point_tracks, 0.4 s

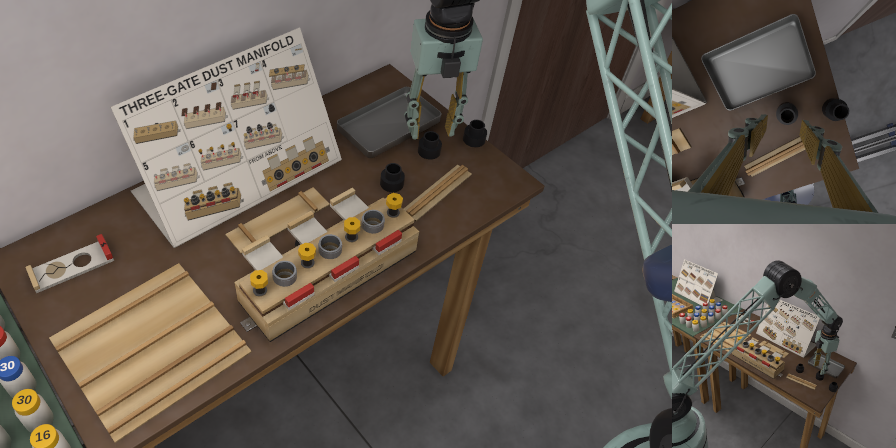R 209 -214 1517, -2 66 75, 99 -9 10, 66. Camera 1117, 1 -64 -77
0: (439.1, 78.5, 1.426)
1: (412.3, 125.2, 1.513)
2: (451.3, 122.1, 1.521)

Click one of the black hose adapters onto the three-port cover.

0: (440.1, 76.3, 1.435)
1: (413.8, 122.8, 1.522)
2: (452.3, 118.7, 1.532)
